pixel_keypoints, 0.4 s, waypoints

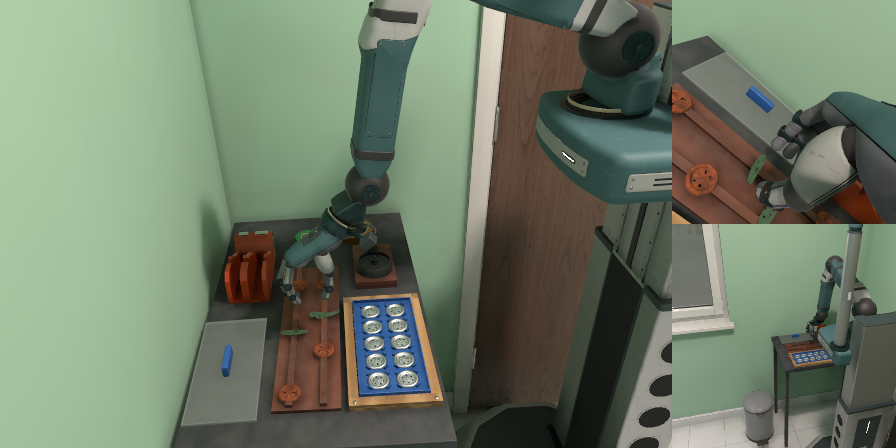R -49 130 997, 5 88 47, -100 7 -3, 36, tips 15 20 124, 24 70 126, 6 72 125. Base. Camera 1550, -6 -86 -51

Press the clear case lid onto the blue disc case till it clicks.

R412548479434633476408637476t500506500i500496500m500495500 B500500500
